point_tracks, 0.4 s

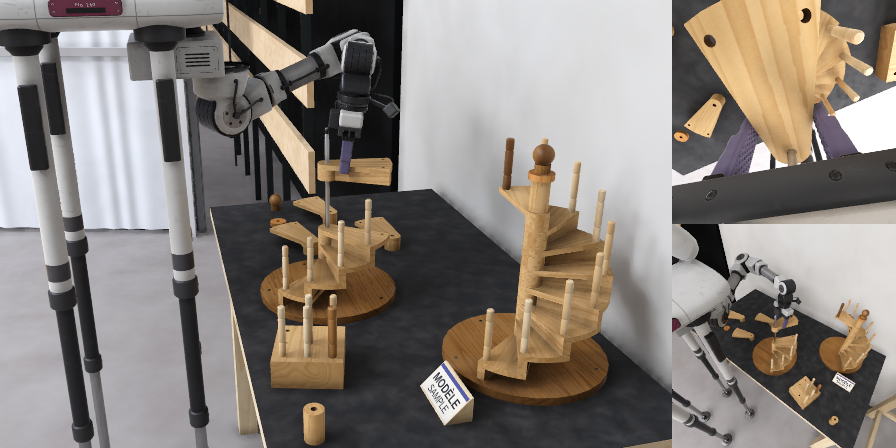R 19 -130 1546, -12 92 36, -3 36 -93, 58. Base. Camera 746, 0 -93 -36
0: (351.2, 107.9, 1.502)
1: (344.1, 157.6, 1.582)
2: (343.5, 167.9, 1.509)
base: (0.000, 0.000, 0.000)

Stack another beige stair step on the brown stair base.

0: (350.7, 148.8, 1.534)
1: (343.9, 196.3, 1.609)
2: (343.5, 206.7, 1.546)
